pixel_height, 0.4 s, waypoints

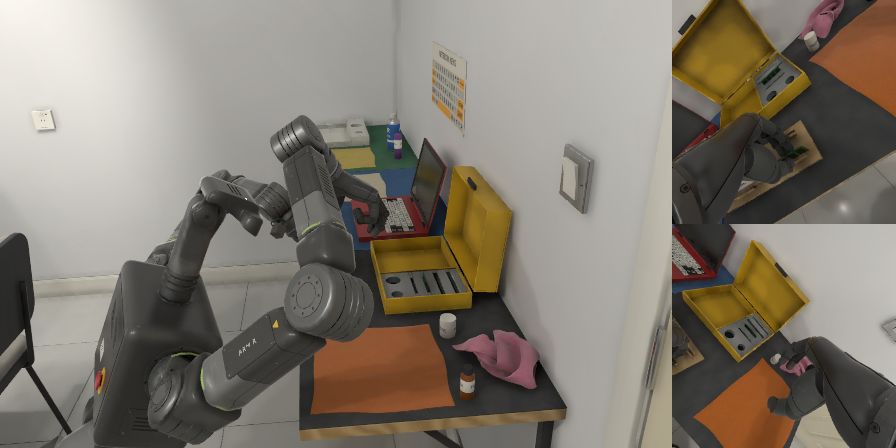R 13 465 982, 0 100 0, 94 0 35, 52, tips 15 13 124, 24 80 126, 6 80 125, -10 40 66, -21 39 60. L -63 677 1180, 0 100 0, -100 0 1, 8, tips 15 -35 124, 24 -58 125, 7 -59 125, -10 -40 66, -21 -39 59. Base. Camera 713, -2 41 91, 100 5 0

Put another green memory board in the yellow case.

R355232247500500500499t500500500i500500500m500500500r500500500l500500500 L324278036500500500492t500495500i500506500m500507500r500500500l500500500 B500500500
